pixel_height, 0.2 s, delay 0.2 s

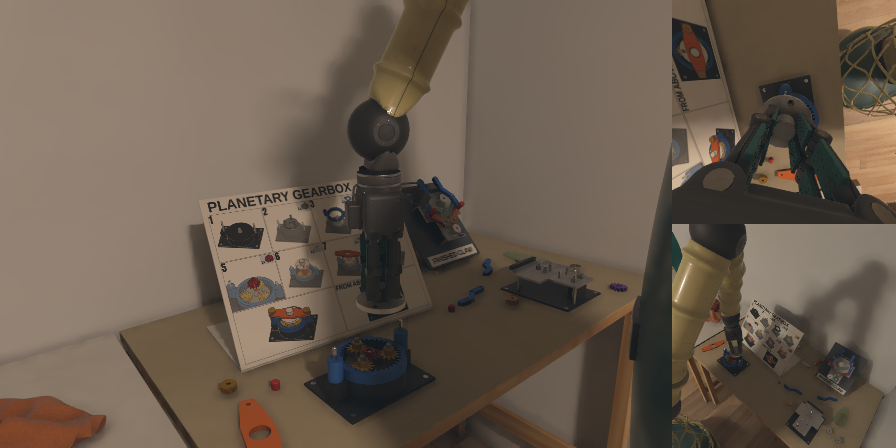R 59 275 675, 1 100 2, 14 2 -99, 25. Base. Camera 431, -1 26 97, 100 3 0

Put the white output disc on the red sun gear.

R367318109499503502475 B500500500
